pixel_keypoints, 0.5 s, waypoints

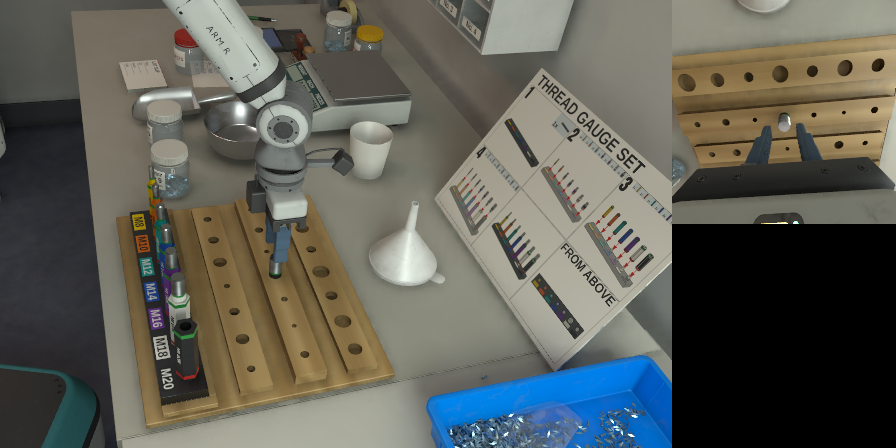R -88 31 1043, -10 77 63, 31 63 -71, 34. Base. Camera 782, 10 -77 -63

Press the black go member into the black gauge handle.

R443449513435527512444562512 B500500500
